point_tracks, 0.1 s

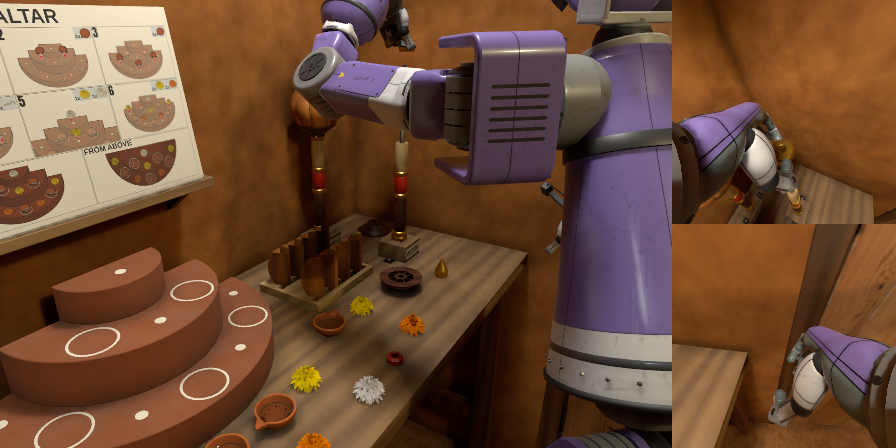R 518 59 1158, -24 74 63, 77 -25 59, 30, tips 16 16 107, 16 78 108, 6 43 74, -10 40 66. L 163 -386 1114, 42 82 39, 13 37 -92, 18, tips 17 -24 107, 17 -70 108, 6 -45 63, -10 -43 56. Base. Camera 562, -2 -93 -37
0: (584.7, 209.5, 1.083)
1: (550.5, 251.3, 1.144)
2: (561.2, 245.3, 1.173)
3: (0.016, 0.016, 0.107)
4: (0.016, 0.078, 0.108)
5: (0.006, 0.043, 0.074)
6: (-0.010, 0.040, 0.066)
10: (386.8, -1.3, 1.067)
11: (409.5, 52.1, 1.097)
12: (405.0, 51.2, 1.132)
13: (0.017, -0.024, 0.107)
14: (0.017, -0.070, 0.108)
15: (0.006, -0.045, 0.063)
16: (-0.010, -0.043, 0.056)
base: (0.000, 0.000, 0.000)

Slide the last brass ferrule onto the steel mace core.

0: (584.8, 209.5, 1.083)
1: (550.5, 251.2, 1.143)
2: (561.3, 245.2, 1.173)
10: (384.5, 6.7, 1.079)
11: (405.7, 59.2, 1.117)
12: (402.8, 58.4, 1.138)
13: (0.018, -0.032, 0.104)
14: (0.018, -0.063, 0.105)
